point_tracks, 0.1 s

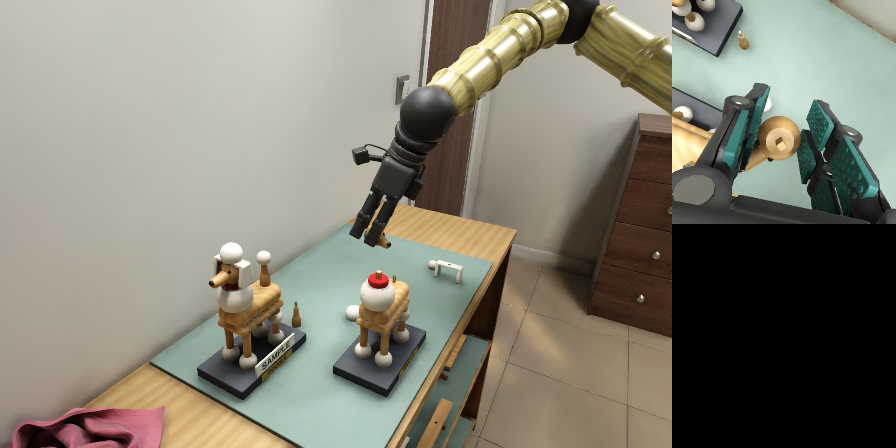R 62 6 830, -37 79 50, 33 -39 86, 37. Camera 549, 2 -91 -42
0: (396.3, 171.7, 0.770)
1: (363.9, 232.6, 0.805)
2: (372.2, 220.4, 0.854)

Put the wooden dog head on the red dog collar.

0: (397.1, 170.8, 0.740)
1: (367.0, 228.1, 0.797)
2: (371.7, 224.0, 0.813)
